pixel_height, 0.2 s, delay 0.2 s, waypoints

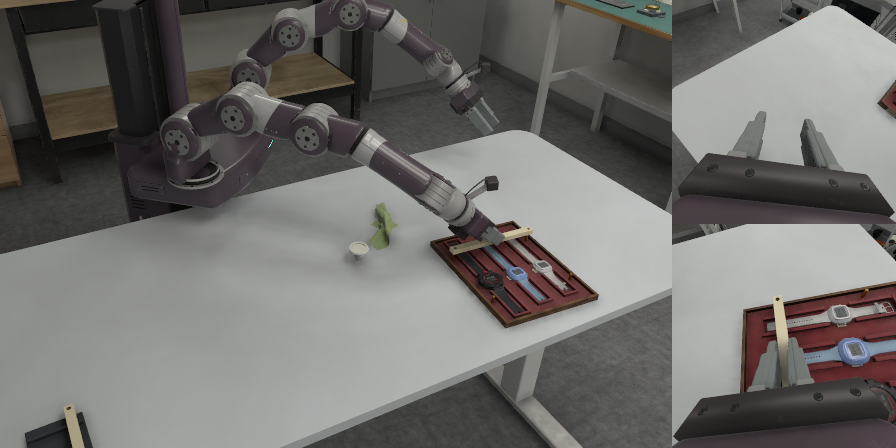R 356 822 1181, 69 67 29, 39 -1 -92, 15. L 420 755 1602, 65 69 -33, -45 -1 -89, 50. Base. Camera 869, 0 56 83, 100 -1 0

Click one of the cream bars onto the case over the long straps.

R493235045500501501485 L488125114501500500500 B500500501
